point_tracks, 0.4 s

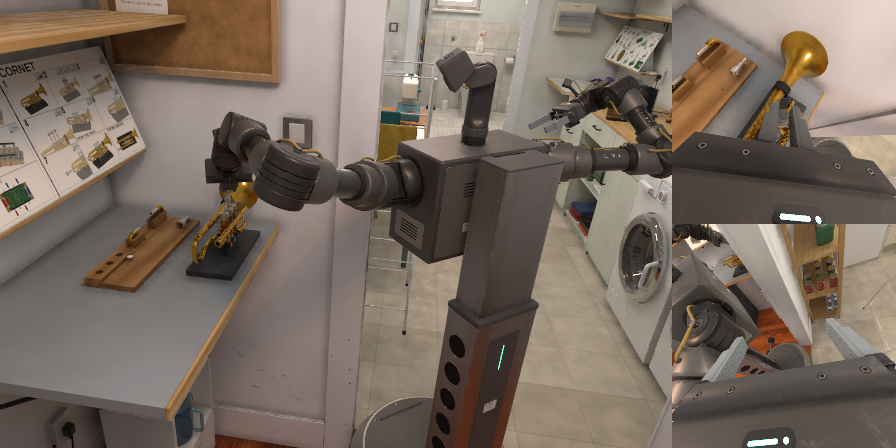R 648 -308 1645, -89 46 9, -3 -26 97, 110. L -280 -97 1357, -19 35 92, 97 -5 22, 16. Base. Camera 699, 5 -90 -43
0: (574.4, 107.9, 1.634)
1: (548.2, 127.5, 1.582)
2: (531.1, 124.4, 1.707)
10: (227.9, 165.1, 1.247)
11: (234.9, 185.5, 1.361)
12: (221.0, 186.0, 1.353)
base: (0.000, 0.000, 0.000)

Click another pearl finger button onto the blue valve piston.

0: (574.3, 107.8, 1.633)
1: (548.1, 127.4, 1.581)
2: (531.0, 124.3, 1.707)
10: (228.3, 167.7, 1.250)
11: (233.3, 187.2, 1.363)
12: (225.5, 187.5, 1.360)
